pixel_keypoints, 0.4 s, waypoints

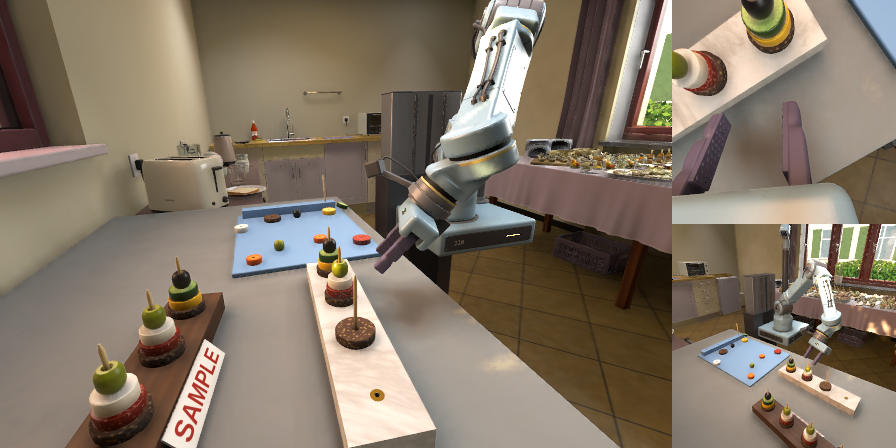R 75 38 487, -59 72 36, 17 -32 93, 48. Camera 269, -4 -95 -32

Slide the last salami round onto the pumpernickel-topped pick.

R580431772533500804544486763
